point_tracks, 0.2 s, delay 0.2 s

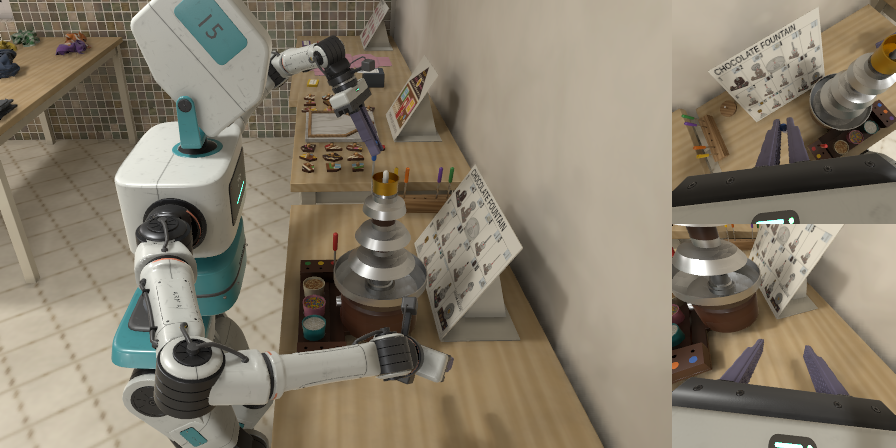R 179 257 1079, 37 21 90, 87 25 -42, 74. L 99 -188 1378, 45 84 30, -39 49 -78, 12. Base. Camera 910, 0 -86 -51
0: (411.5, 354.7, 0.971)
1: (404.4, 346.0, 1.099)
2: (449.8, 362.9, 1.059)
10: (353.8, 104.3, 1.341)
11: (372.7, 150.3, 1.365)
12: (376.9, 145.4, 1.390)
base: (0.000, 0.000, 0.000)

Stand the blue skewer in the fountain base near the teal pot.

0: (411.6, 354.7, 0.971)
1: (404.3, 346.0, 1.099)
2: (449.8, 362.8, 1.059)
10: (336.7, 113.9, 1.269)
11: (355.9, 162.6, 1.290)
12: (360.1, 159.5, 1.305)
